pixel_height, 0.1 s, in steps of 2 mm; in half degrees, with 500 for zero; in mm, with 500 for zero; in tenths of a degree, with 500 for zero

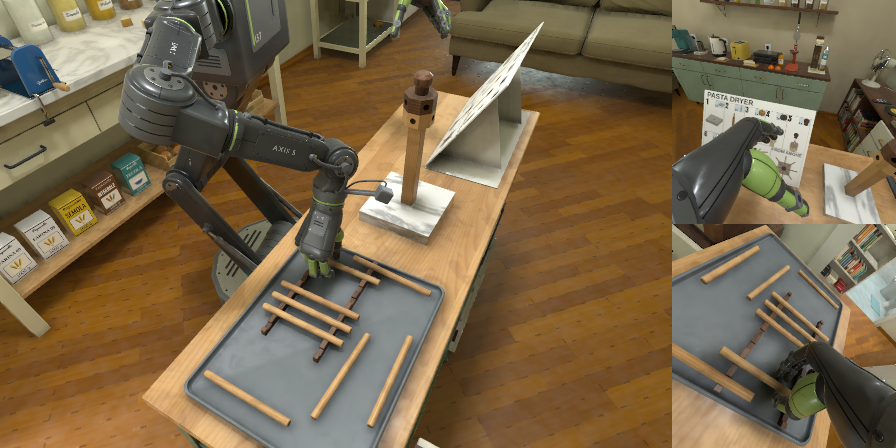R -29 637 539, 11 97 22, -48 25 -84, 22, tips 15 28 124, 23 66 126, 6 65 125, -10 40 66, -21 39 60. L 182 345 979, 1 76 -65, -100 1 -1, 96, tips 15 12 123, 21 -106 124, 4 -106 125, -13 -107 122, -28 -104 102. Base. Camera 1486, -2 70 72, 100 3 0

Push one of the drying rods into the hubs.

R331262424500500500498t500502500i500498500m500498500l500500500 L419030570 B500500500
